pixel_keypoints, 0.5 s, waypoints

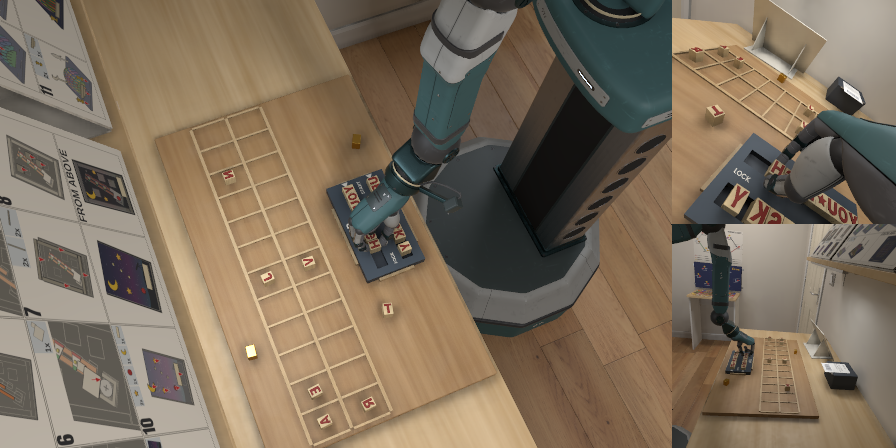R 66 33 1247, 5 54 84, -92 35 -17, 7, tips 17 31 125, 15 62 125, 7 44 70. Base. Camera 1206, 2 -39 -92

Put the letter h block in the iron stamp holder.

R536468501545520502528531501t500495500i500504500m500500500 B500500500
